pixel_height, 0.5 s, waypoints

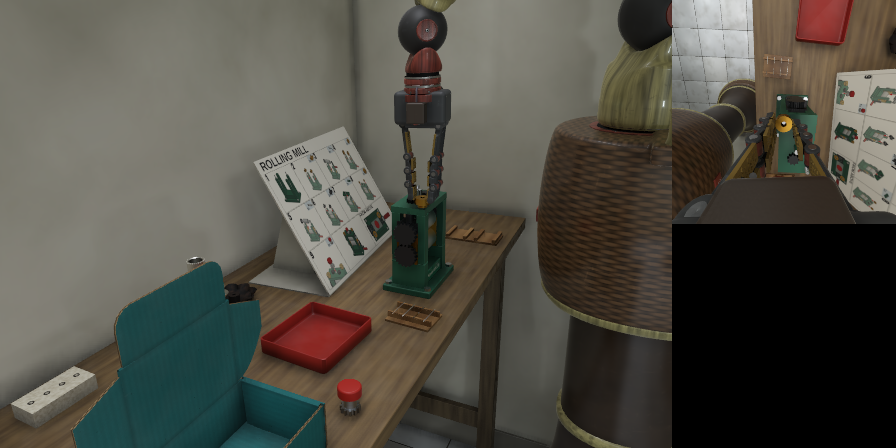R 148 277 966, 1 100 0, -91 1 42, 26. Camera 490, -2 33 94, 100 5 0

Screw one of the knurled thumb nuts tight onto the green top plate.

R420189212501633500489
